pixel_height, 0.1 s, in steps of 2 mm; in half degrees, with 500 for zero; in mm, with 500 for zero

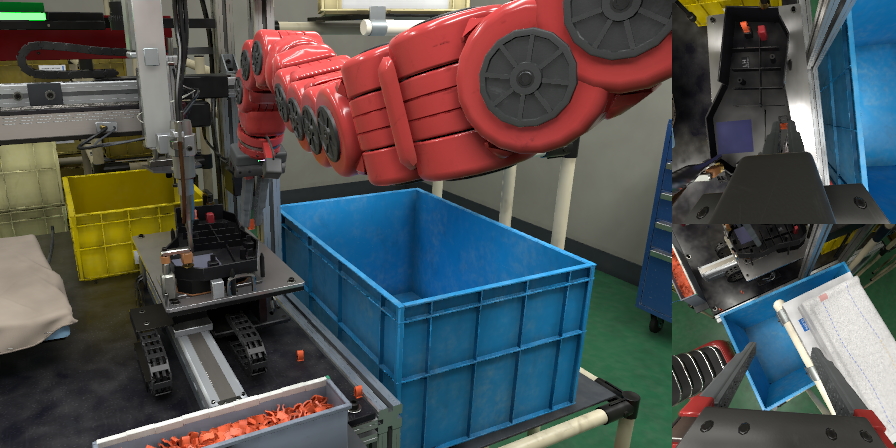R 239 106 997, -43 90 8, 11 -3 99, 80. L -142 296 927, -17 93 32, 90 2 44, 9. Camera 1304, 0 31 95, 100 0 0

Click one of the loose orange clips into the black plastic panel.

R476098599 L247222499502499499491
